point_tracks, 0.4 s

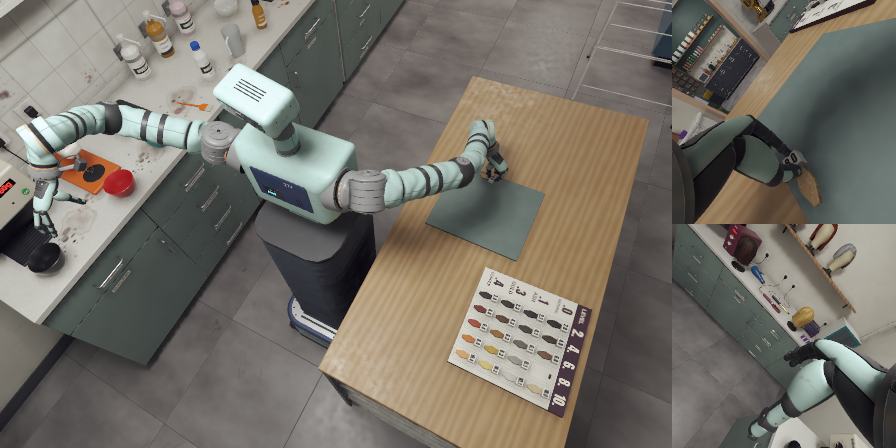R -648 -16 1008, 12 50 86, -48 79 -39, 81, tips 13 -10 103, 18 89 104, 3 90 105. L 575 -170 1524, 8 47 88, -79 -51 34, 6, tips 13 -26 105, 13 -51 106, 6 -36 58. Base. Camera 2213, -12 -50 -86
0: (29.4, 188.1, 0.905)
1: (81.5, 200.4, 1.027)
2: (51.1, 232.9, 0.988)
3: (0.013, -0.010, 0.103)
4: (0.018, 0.089, 0.104)
5: (0.003, 0.090, 0.105)
10: (501.3, 156.4, 1.419)
11: (489.1, 174.9, 1.528)
12: (495.5, 178.2, 1.520)
13: (0.013, -0.026, 0.105)
14: (0.013, -0.051, 0.106)
15: (0.006, -0.036, 0.058)
base: (0.000, 0.000, 0.000)

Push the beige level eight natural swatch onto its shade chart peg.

0: (29.2, 188.2, 0.905)
1: (81.3, 200.4, 1.027)
2: (50.9, 232.9, 0.988)
10: (514.9, 163.4, 1.359)
11: (501.9, 182.5, 1.468)
12: (507.2, 185.2, 1.461)
13: (0.014, -0.039, 0.101)
14: (0.015, -0.037, 0.101)
15: (0.006, -0.036, 0.054)
